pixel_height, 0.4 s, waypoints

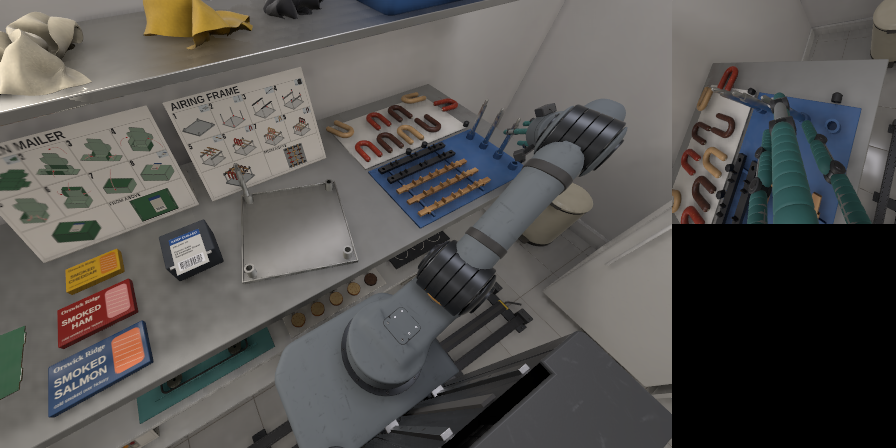R 582 529 747, 11 58 81, 99 0 -14, 52. Base. Camera 668, 0 81 59, 100 0 0

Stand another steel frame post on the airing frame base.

R518132141500500500500 B500488499
